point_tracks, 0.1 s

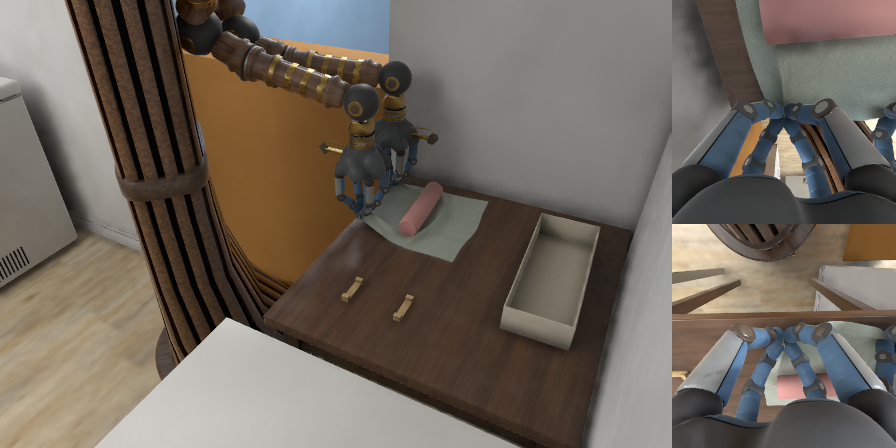R 69 -41 1351, 4 81 58, 97 -17 16, 7, tips 0 -13 177, 13 0 176, 0 13 176, -13 0 176. L 156 -126 1465, 4 81 58, 23 56 -80, 6, tips 0 13 177, 13 -1 177, -1 -12 176, -11 -2 176. Base. Camera 1611, -4 -81 -58
0: (361.5, 165.4, 1.281)
1: (357.1, 207.7, 1.349)
2: (367.3, 205.9, 1.353)
3: (0.000, -0.013, 0.177)
4: (0.013, 0.000, 0.176)
5: (0.000, 0.013, 0.176)
6: (-0.013, 0.000, 0.176)
10: (392.7, 137.6, 1.396)
11: (393.3, 179.6, 1.455)
12: (390.3, 174.9, 1.476)
13: (0.000, 0.013, 0.177)
14: (0.013, -0.001, 0.177)
15: (-0.001, -0.012, 0.176)
16: (-0.011, -0.002, 0.176)
base: (0.000, 0.000, 0.000)

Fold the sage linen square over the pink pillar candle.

0: (358.7, 163.7, 1.283)
1: (355.6, 205.9, 1.351)
2: (363.3, 204.6, 1.354)
3: (0.000, -0.007, 0.173)
4: (0.004, 0.000, 0.170)
5: (0.000, 0.004, 0.170)
6: (-0.003, 0.000, 0.171)
10: (390.6, 136.2, 1.398)
11: (390.8, 177.7, 1.459)
12: (388.5, 174.1, 1.475)
13: (0.000, 0.007, 0.174)
14: (0.001, 0.000, 0.171)
15: (0.000, -0.002, 0.170)
16: (-0.002, 0.000, 0.170)
